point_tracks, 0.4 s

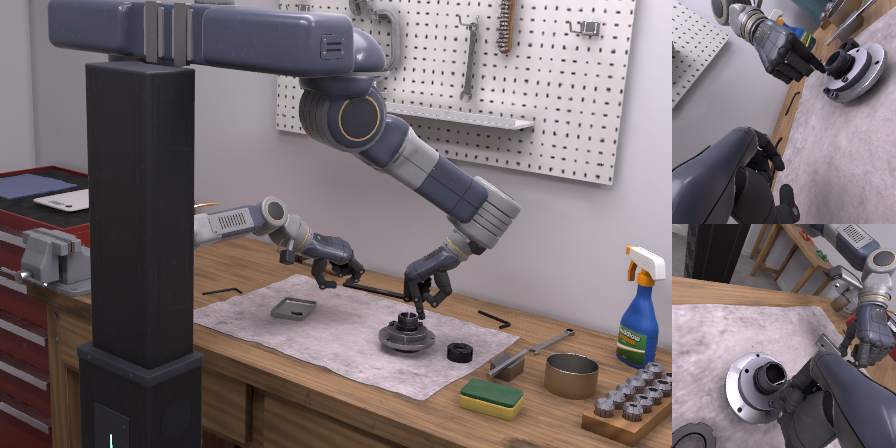R 173 178 1734, -4 97 25, -100 -5 4, 0, tips 21 44 80, 17 48 125, 6 44 74, -10 40 66, -22 39 60. L 13 133 1855, 20 80 56, -97 23 2, 8, tips 17 -30 106, 18 -64 108, 7 -43 74, -10 -40 66, -21 -39 60. Base. Camera 677, 4 -97 -26
0: (425.8, 254.5, 1.703)
1: (426.9, 312.6, 1.733)
2: (416.8, 312.1, 1.734)
3: (0.021, 0.044, 0.080)
4: (0.017, 0.048, 0.125)
5: (0.006, 0.044, 0.074)
6: (-0.010, 0.040, 0.066)
7: (-0.022, 0.039, 0.060)
10: (329.5, 241.0, 1.787)
11: (334.7, 287.0, 1.855)
12: (347.5, 284.0, 1.854)
13: (0.017, -0.030, 0.106)
14: (0.018, -0.064, 0.108)
15: (0.007, -0.043, 0.074)
16: (-0.010, -0.040, 0.066)
17: (-0.021, -0.039, 0.060)
base: (0.000, 0.000, 0.000)

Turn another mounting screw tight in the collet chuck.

0: (424.5, 253.4, 1.707)
1: (425.0, 310.8, 1.740)
2: (415.6, 311.4, 1.734)
10: (329.0, 240.9, 1.788)
11: (334.0, 287.0, 1.856)
12: (347.1, 283.9, 1.855)
14: (0.018, -0.063, 0.108)
